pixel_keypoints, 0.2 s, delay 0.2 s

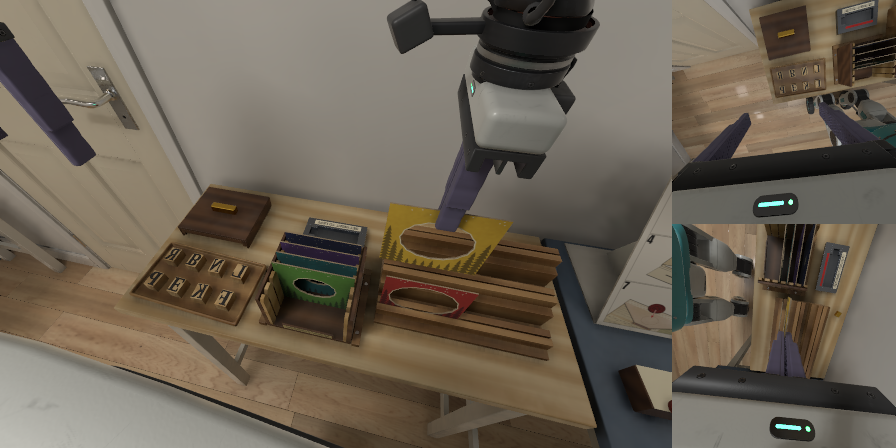R 135 -8 339, 1 64 76, 22 -75 63, 1. L -353 -96 325, 0 65 76, 96 22 -19, 128. Base. Camera 521, 0 -65 -76

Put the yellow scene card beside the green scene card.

R543352472530498484532482476 L109187500246391500152360500 B500500500
